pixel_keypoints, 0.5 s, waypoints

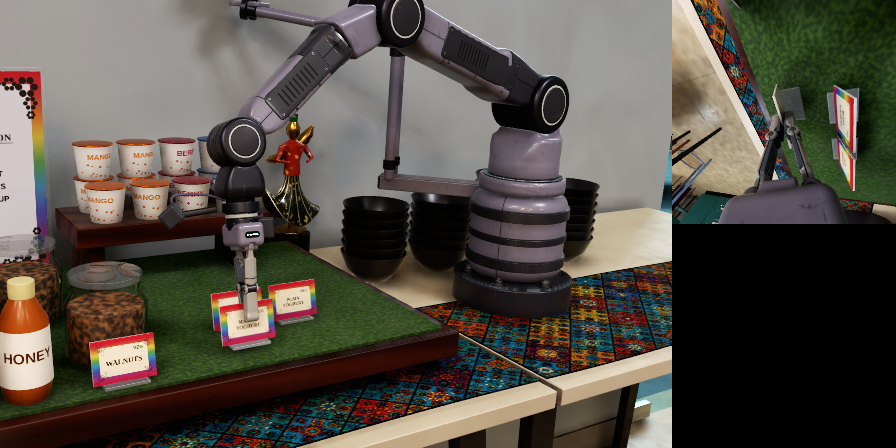R -107 101 949, 7 100 4, -51 1 86, 1. Camera 1203, 4 -97 -25

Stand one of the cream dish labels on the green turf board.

R404488502419636491402631514
